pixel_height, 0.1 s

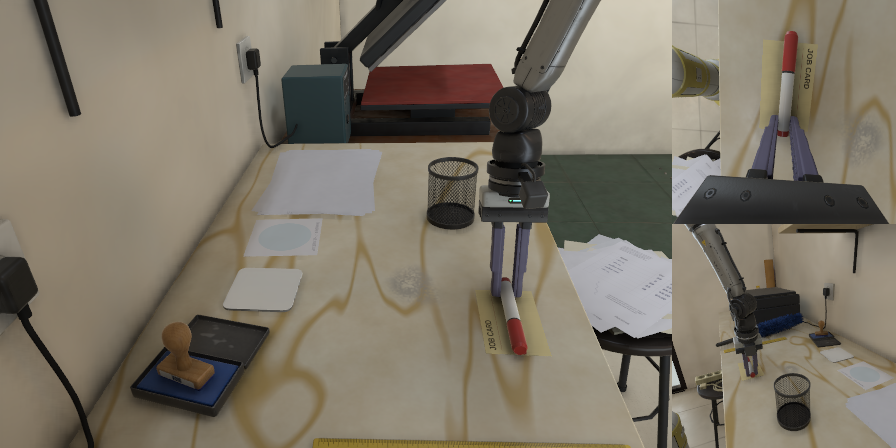R 207 449 593, -2 98 -20, -99 0 13, 16. Camera 467, -3 50 87, 100 6 0

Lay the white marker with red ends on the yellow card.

R505287016500500500484
